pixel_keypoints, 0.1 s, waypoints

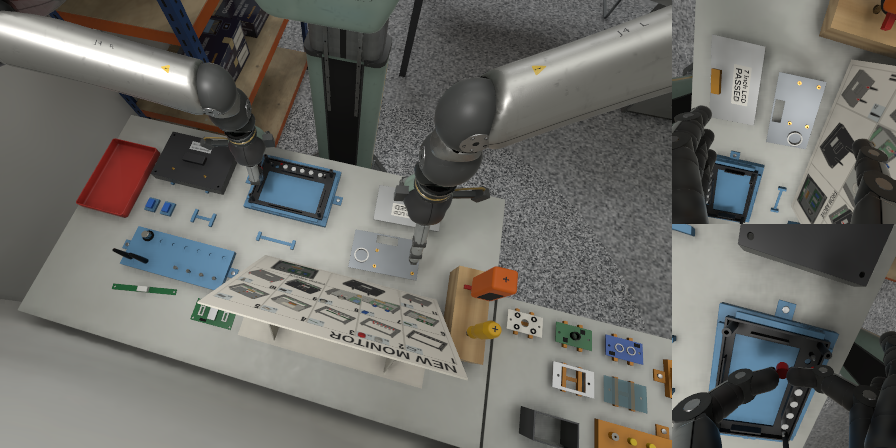R -188 -139 812, 1 28 96, -9 -95 28, 6, tips 0 -14 129, 23 90 139, 0 10 130, -23 90 139. L 152 -7 643, 3 34 94, -7 94 -34, 126, tips 0 76 145, 23 -74 147, 0 -74 147, -23 -74 147. Base. Camera 789, -2 -35 -94

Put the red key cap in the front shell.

R428366554438408548438398545t500502499i500500500m500497498r500505496 L591454499 B501500500
